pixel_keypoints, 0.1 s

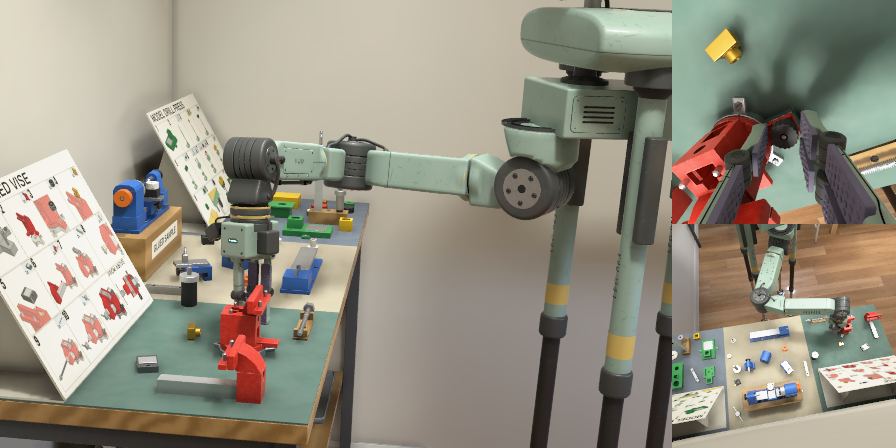R -138 143 1520, -2 99 10, 55 -7 83, 29. Base. Camera 1355, 4 -97 -24

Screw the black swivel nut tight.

R414520500409637497416628502 B500500500
